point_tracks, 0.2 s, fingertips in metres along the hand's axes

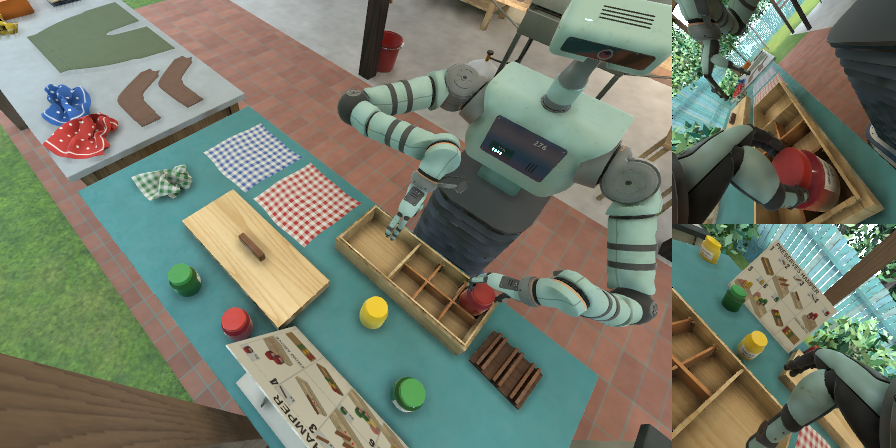R 174 2 815, -7 55 83, -68 59 -44, 81, tips 13 -10 103, 18 89 104, 3 90 105. L 386 178 809, -7 55 83, 82 50 -27, 48, tips 13 -12 105, 17 -72 106, 3 -73 105. Base. Camera 1646, 7 -55 -83
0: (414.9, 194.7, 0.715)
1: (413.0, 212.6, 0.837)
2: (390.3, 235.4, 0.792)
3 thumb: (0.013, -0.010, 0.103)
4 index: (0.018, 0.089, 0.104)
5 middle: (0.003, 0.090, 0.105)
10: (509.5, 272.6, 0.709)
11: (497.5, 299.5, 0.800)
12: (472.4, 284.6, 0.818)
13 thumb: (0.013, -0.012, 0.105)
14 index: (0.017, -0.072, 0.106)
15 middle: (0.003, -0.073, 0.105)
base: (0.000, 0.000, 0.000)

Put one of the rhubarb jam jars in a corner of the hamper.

0: (415.0, 194.7, 0.715)
1: (413.0, 212.6, 0.837)
2: (390.4, 235.4, 0.792)
10: (508.3, 273.4, 0.713)
11: (493.8, 298.5, 0.806)
12: (474.3, 286.9, 0.820)
13 thumb: (0.016, -0.051, 0.091)
14 index: (0.017, -0.046, 0.101)
15 middle: (0.004, -0.058, 0.102)
